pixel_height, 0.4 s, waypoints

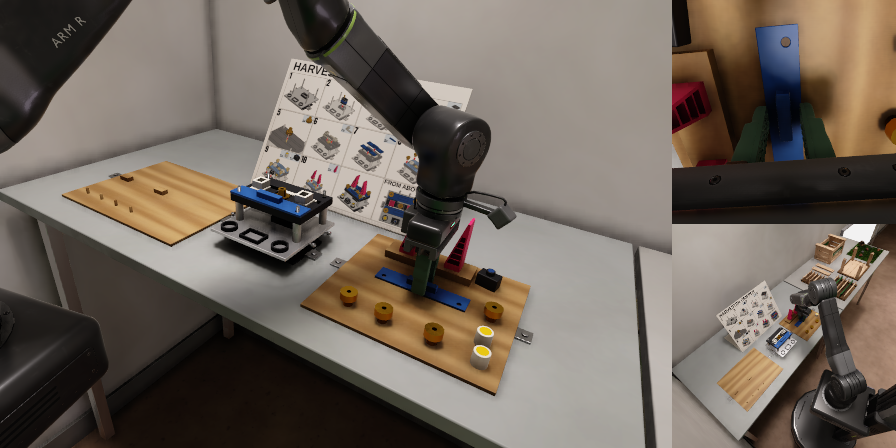R 164 381 542, 0 100 0, -51 0 -86, 28. Base. Camera 399, 3 47 88, 100 -7 0

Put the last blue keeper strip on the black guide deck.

R423277021500499501472 B500500500
